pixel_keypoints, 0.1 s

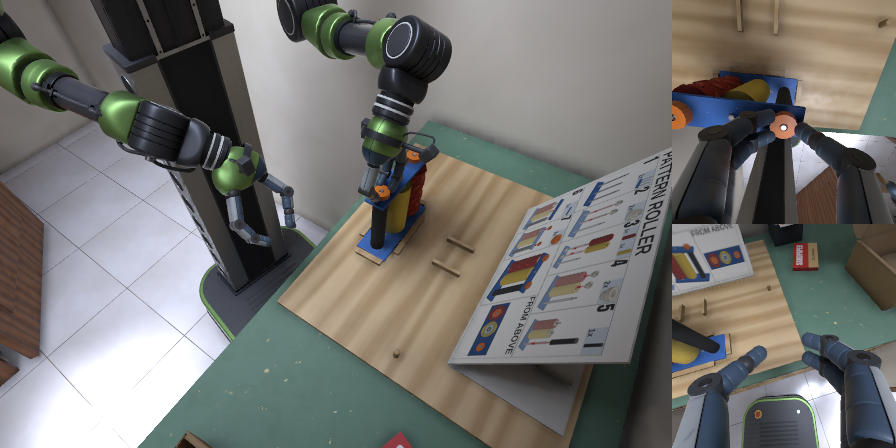R -104 9 659, 50 84 21, -74 54 -40, 38, tips 0 -28 146, 12 27 147, -12 27 146. L 81 -63 689, 3 62 78, -59 65 -48, 20, tips 0 20 143, 12 -18 146, -12 -16 146. Base. Camera 687, -4 -62 -78

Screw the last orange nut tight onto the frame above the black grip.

R401416500451494498426519501t500500500i500500500m500500500 L548367500540452505549441494t500481492i500516494m500516494 B500500500
